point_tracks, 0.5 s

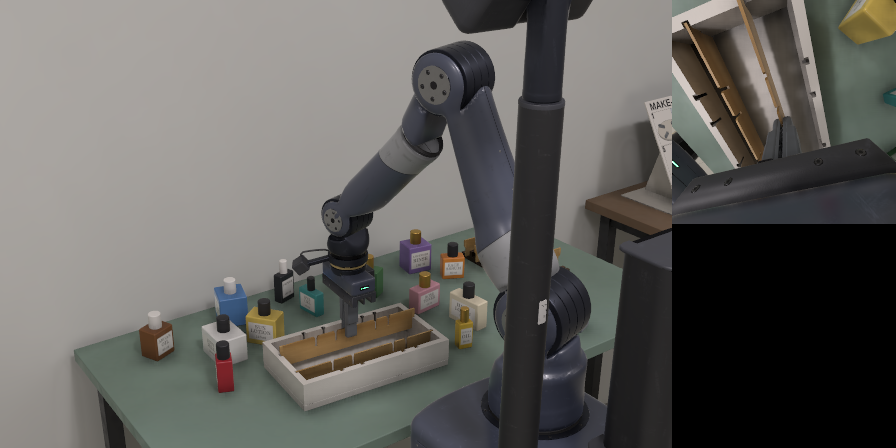R 24 187 1673, 2 92 40, -48 -34 81, 2. Base. Camera 899, -2 -92 -39
0: (347.2, 267.3, 1.626)
1: (351.2, 330.1, 1.665)
2: (345.2, 324.8, 1.682)
base: (0.000, 0.000, 0.000)

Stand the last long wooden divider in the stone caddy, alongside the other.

0: (347.2, 274.2, 1.630)
1: (351.3, 336.3, 1.670)
2: (345.8, 331.5, 1.686)
